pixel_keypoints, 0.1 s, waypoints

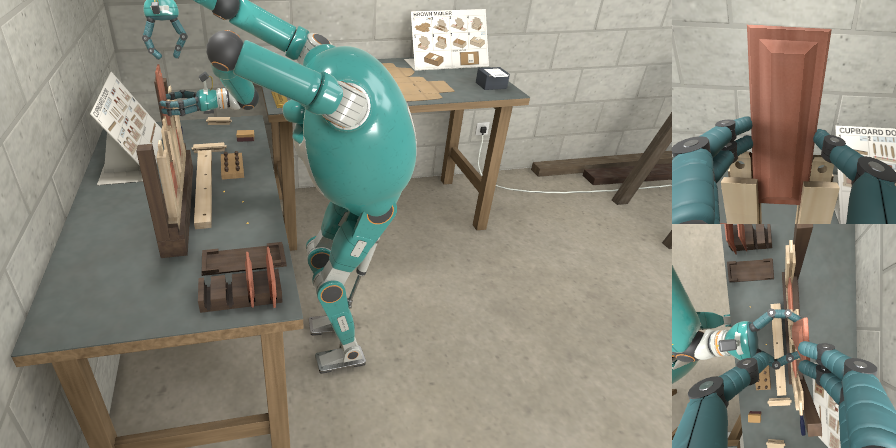R -474 -480 1462, 2 93 37, -98 9 -15, 31, tips 0 -25 145, 12 24 146, -12 24 146. L -497 -358 1528, -98 10 -18, -21 -56 80, 64, tips 0 40 145, 12 -41 146, -12 -40 146. Base. Camera 1703, 1 -82 -57

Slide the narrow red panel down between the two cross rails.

R316178489333247493314248493t500499500i500501500m500500500 L372313500332310496330324504t500469491i500525495m500525495 B500500500
